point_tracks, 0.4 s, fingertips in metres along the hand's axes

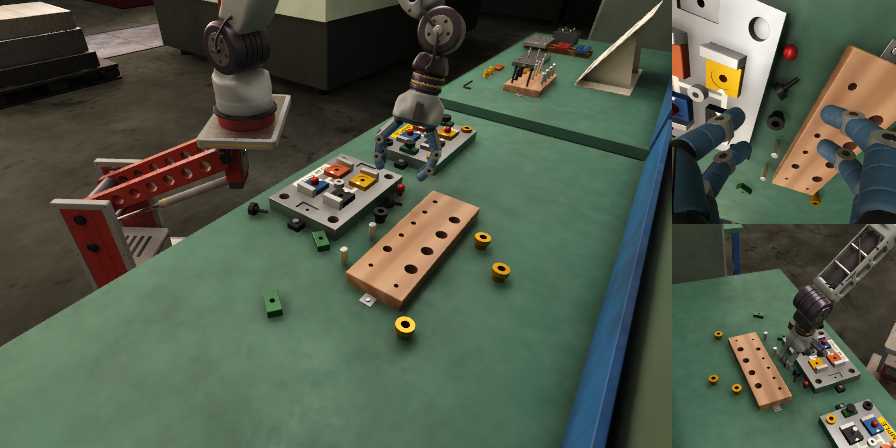R 135 -118 805, -20 87 45, 95 29 -14, 69, tips 18 -43 146, 18 42 147, -18 41 146, -18 -41 146. Base. Camera 503, 2 -79 -61
0: (418.7, 106.0, 0.751)
1: (380.2, 159.2, 0.812)
2: (422.5, 171.1, 0.799)
3 thumb: (0.018, -0.043, 0.146)
4 index: (0.018, 0.042, 0.147)
5 middle: (-0.018, 0.041, 0.146)
6 ring: (-0.018, -0.041, 0.146)
base: (0.000, 0.000, 0.000)

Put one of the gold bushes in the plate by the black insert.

0: (469.2, 125.1, 0.681)
1: (428.5, 184.8, 0.744)
2: (473.7, 188.1, 0.751)
3 thumb: (0.018, -0.042, 0.146)
